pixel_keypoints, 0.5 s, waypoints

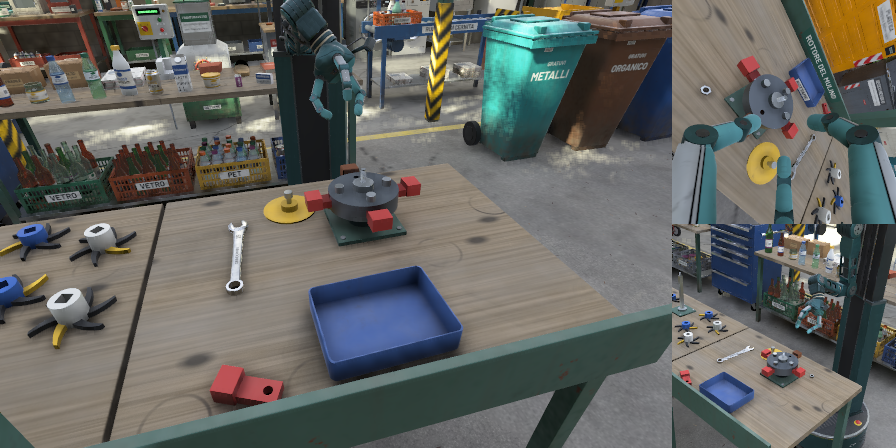R 18 -259 829, 21 94 -28, -78 -2 -63, 62, tips 0 -39 152, 34 20 153, -34 20 153. Base. Camera 478, -3 -82 -57

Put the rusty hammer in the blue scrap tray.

R496257501520329498493318503t500501500i499500500m501500500 B485500500
